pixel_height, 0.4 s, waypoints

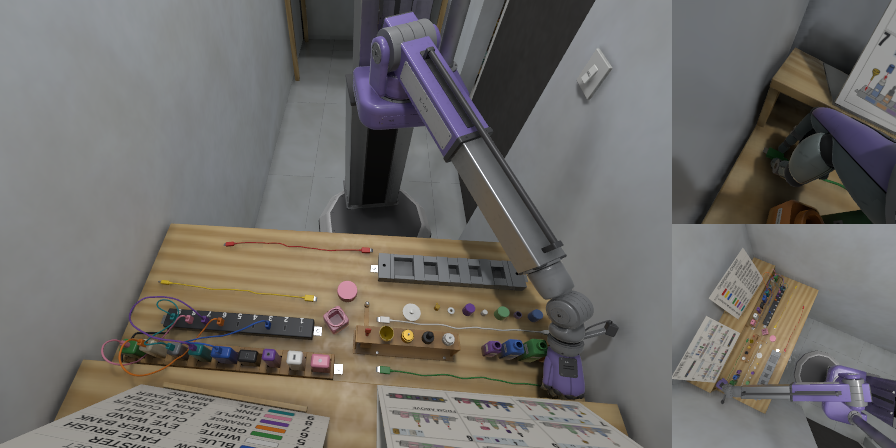R 524 875 106, 24 97 -6, -19 -1 -98, 0, tips 16 37 123, 16 63 122, 6 37 86, -8 31 78, -18 32 70. Base. Camera 891, -2 83 55, 100 2 0

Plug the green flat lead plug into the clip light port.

R560386012500500500500t500509496i501493499m500497493r500498493l502498493 B500500500
